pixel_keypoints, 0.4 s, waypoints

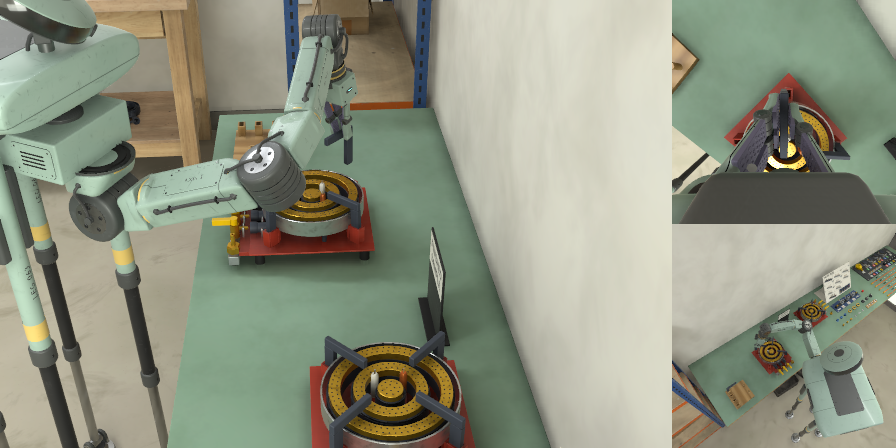R 16 -204 1747, 17 70 69, 76 36 -55, 9. Base. Camera 1005, -1 -83 -56

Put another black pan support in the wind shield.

R500316506505380504512384507 B499500500
